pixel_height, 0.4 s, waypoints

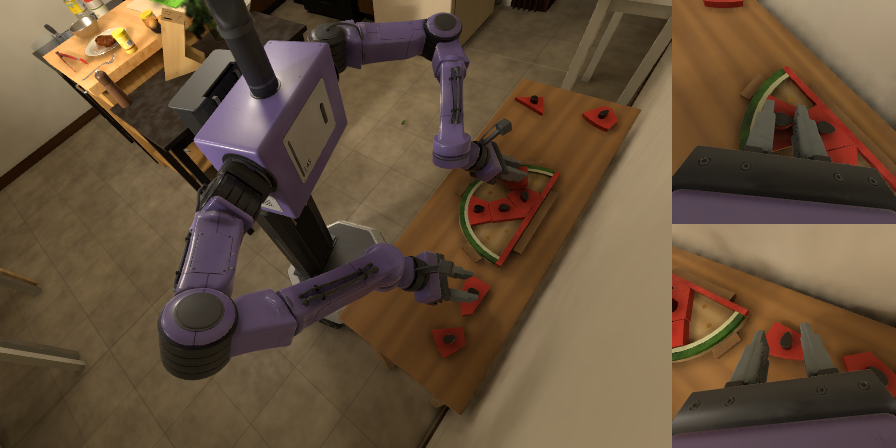R 131 709 238, 80 60 -3, -4 0 -100, 40. L 304 714 526, 81 59 4, 6 -1 -100, 24. Base. Camera 773, -18 84 51, 98 21 0

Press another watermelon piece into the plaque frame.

R471289037500502500500 L514170054500500500476
